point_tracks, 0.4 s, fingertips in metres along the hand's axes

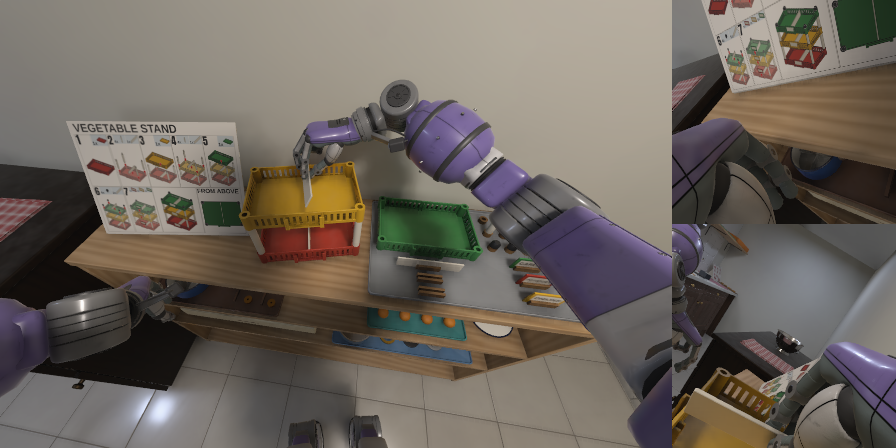R -62 -114 498, -46 62 63, -88 -27 -38, 0, tips 15 40 124, 25 52 126, 6 54 125, -10 43 55. L -364 181 483, 0 65 76, 70 55 -46, 26, tips 15 -26 124, 24 -67 125, 6 -67 126, -10 -40 66. Base. Head -4 50. Camera 529, 0 -64 -76
0: (331.6, 121.8, 0.422)
1: (311.1, 172.7, 0.502)
2: (302.7, 169.4, 0.494)
3 thumb: (0.015, 0.040, 0.124)
4 index: (0.025, 0.052, 0.126)
5 middle: (0.006, 0.054, 0.125)
6 ring: (-0.010, 0.043, 0.055)
10: (124.8, 282.9, 0.392)
11: (168.3, 315.7, 0.473)
12: (160.9, 300.2, 0.494)
13 thumb: (0.015, -0.026, 0.124)
14 index: (0.024, -0.067, 0.125)
15 middle: (0.006, -0.067, 0.126)
16 ring: (-0.010, -0.040, 0.066)
base: (0.000, 0.000, 0.000)
head: (-0.072, 0.870)

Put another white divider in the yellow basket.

0: (330.8, 124.0, 0.426)
1: (310.4, 174.1, 0.506)
2: (302.0, 170.9, 0.498)
3 thumb: (0.018, 0.059, 0.116)
4 index: (0.021, 0.041, 0.121)
5 middle: (0.005, 0.046, 0.121)
6 ring: (-0.010, 0.042, 0.056)
10: (124.8, 283.0, 0.392)
11: (168.4, 315.8, 0.473)
12: (161.0, 300.2, 0.494)
14 index: (0.023, -0.066, 0.125)
head: (-0.071, 0.870)
